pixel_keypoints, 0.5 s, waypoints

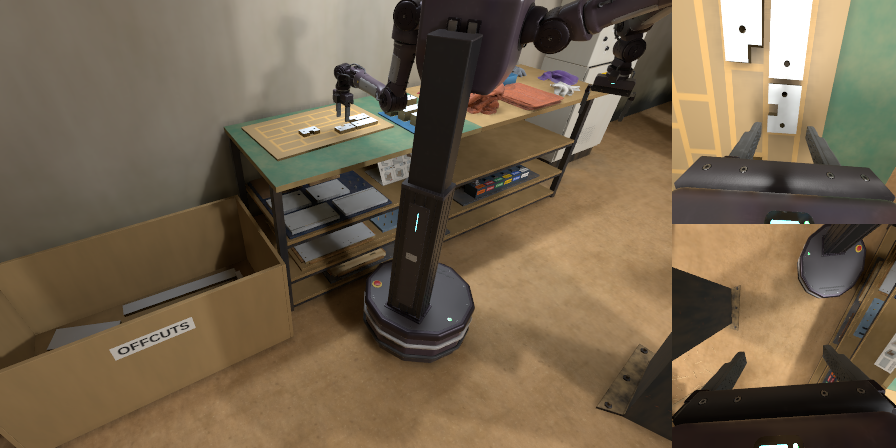R 908 -379 1311, 0 79 61, -82 -35 46, 110. L 33 -517 1841, 1 80 61, 54 51 -67, 63. Base. Camera 1635, 0 -79 -61

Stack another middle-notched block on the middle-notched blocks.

R777281500783340500741328500 L505319516510358517500350516 B500500500
